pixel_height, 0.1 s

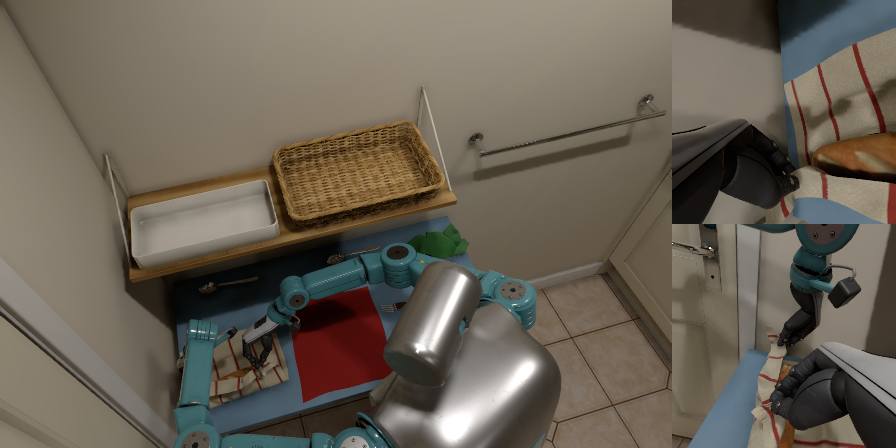R -246 1283 533, 1 85 -53, -100 -2 -5, 0, tips 15 46 122, 21 53 125, 6 52 124. L -398 1297 475, 18 85 -50, 84 -39 -37, 0, tips 17 -44 122, 21 -57 125, 4 -54 124. Base. Camera 1386, -3 79 61, 100 3 0

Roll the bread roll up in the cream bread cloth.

R258357090492499504501t505530483i498478489m499491495 L200382082490500497500t503469482i499525488m501511495
